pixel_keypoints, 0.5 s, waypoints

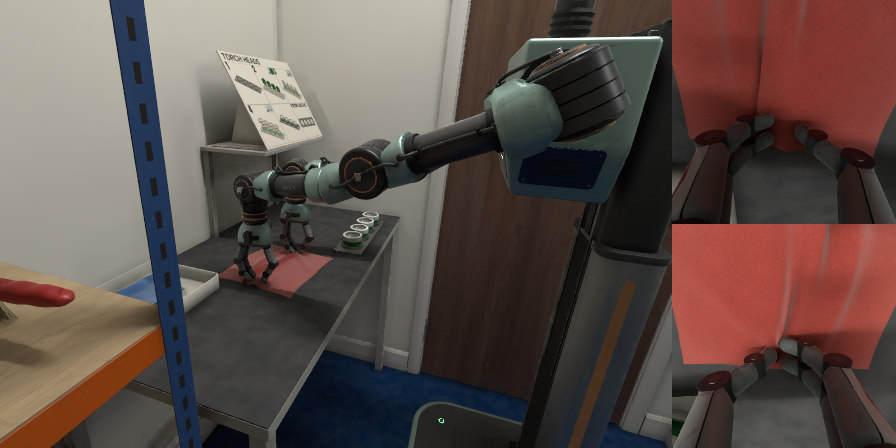R -123 73 1100, -5 94 34, -94 -15 29, 4, tips 0 -16 146, 12 4 147, -12 5 147. L -203 132 933, -4 94 34, 94 14 -29, 22, tips 0 20 146, 12 -19 147, -12 -19 147. Base. Camera 1216, 3 -94 -34

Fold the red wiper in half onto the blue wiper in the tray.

R459481501461536502457535499t500531483i500477487m500476486 L419511500430578499413574502t500500499i500499500m500497501 B500500500
